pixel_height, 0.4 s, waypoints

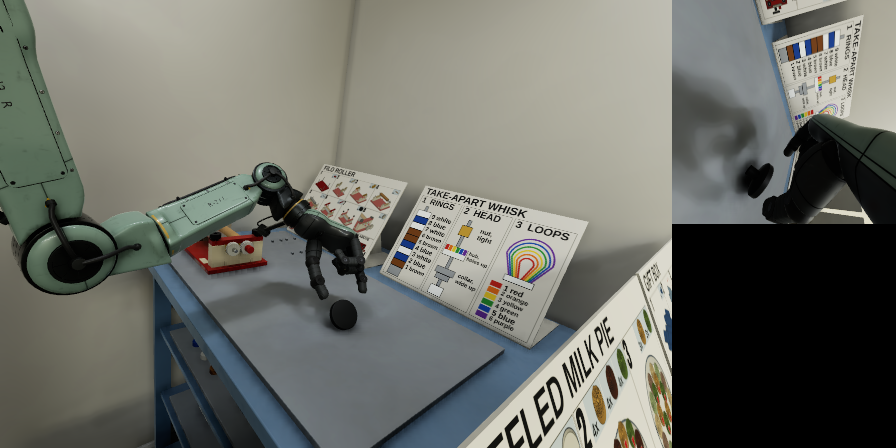R 51 287 616, 35 71 -61, 86 1 50, 47, tips 19 11 148, 20 102 150, 8 53 90, -14 48 80. Base. Camera 370, 3 25 97, 99 -13 0

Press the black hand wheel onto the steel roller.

R347289086542500524501t500500500i500500500m500500500r500500499 B500500500
